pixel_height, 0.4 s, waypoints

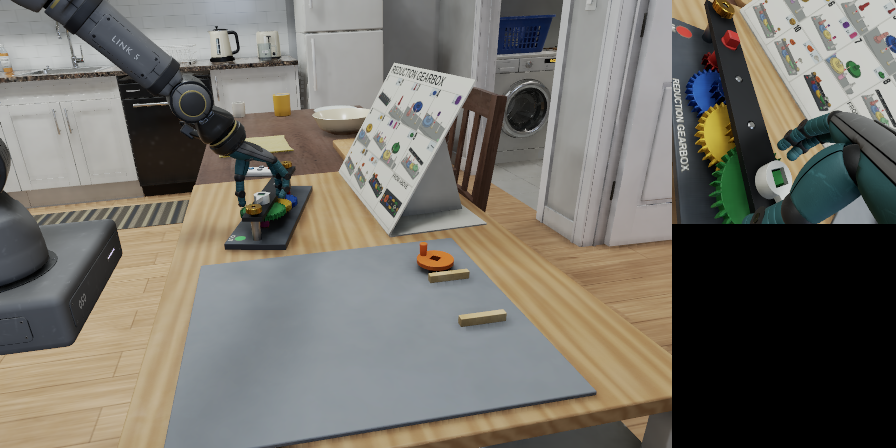R -149 288 833, 0 100 0, 85 0 53, 63, tips 12 2 105, 20 77 105, 5 77 106. Base. Camera 363, -2 39 92, 100 4 0

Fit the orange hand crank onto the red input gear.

R260191083500500500507t501496500i500502500m500504500 B500501500
